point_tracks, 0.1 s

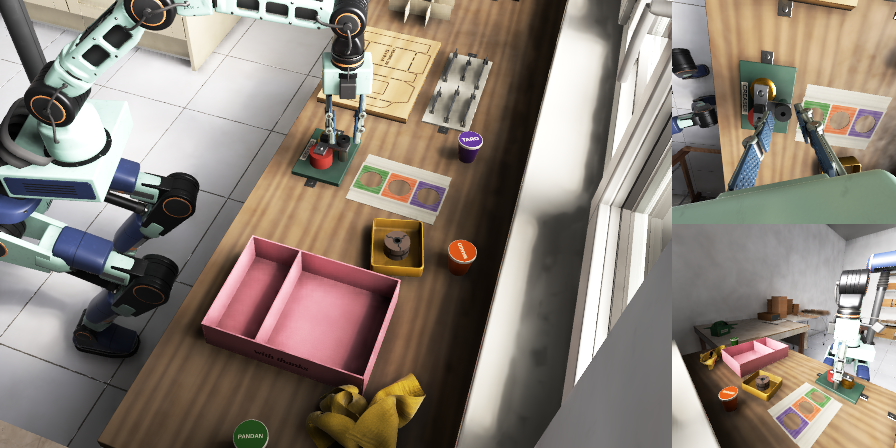R 18 -193 1373, -2 65 76, 100 -2 4, 39. Base. Camera 1732, 2 -65 -76
0: (345.3, 85.7, 1.282)
1: (329.6, 131.8, 1.372)
2: (357.4, 131.5, 1.374)
base: (0.000, 0.000, 0.000)

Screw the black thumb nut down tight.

0: (345.4, 86.0, 1.281)
1: (331.3, 136.1, 1.364)
2: (355.5, 127.2, 1.383)
